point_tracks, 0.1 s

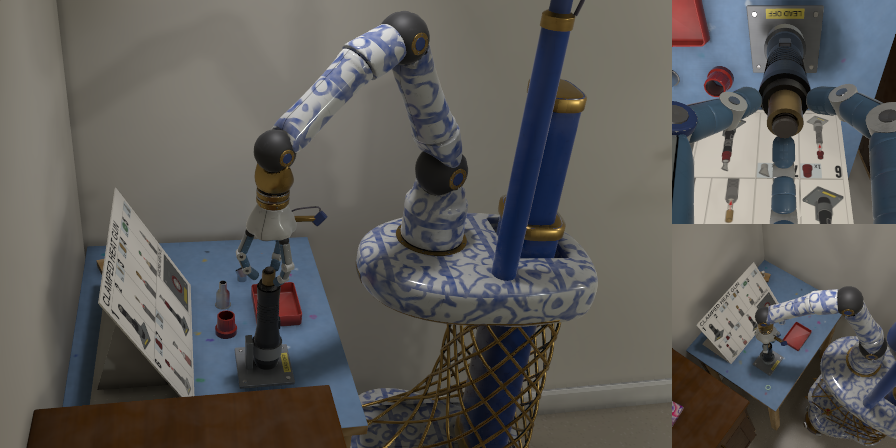R -126 91 1433, -8 87 49, -32 45 -84, 37, tips 0 -27 147, 23 13 147, -23 13 146. Base. Camera 1026, 7 -87 -49
0: (270.9, 215.9, 1.374)
1: (274.1, 263.6, 1.457)
2: (262.2, 278.7, 1.409)
3: (0.000, -0.027, 0.147)
4: (0.023, 0.013, 0.147)
5: (-0.023, 0.013, 0.146)
base: (0.000, 0.000, 0.000)

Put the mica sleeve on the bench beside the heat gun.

0: (271.0, 215.9, 1.374)
1: (273.3, 264.6, 1.454)
2: (263.0, 277.6, 1.412)
3: (0.000, -0.022, 0.147)
4: (0.019, 0.010, 0.147)
5: (-0.019, 0.011, 0.146)
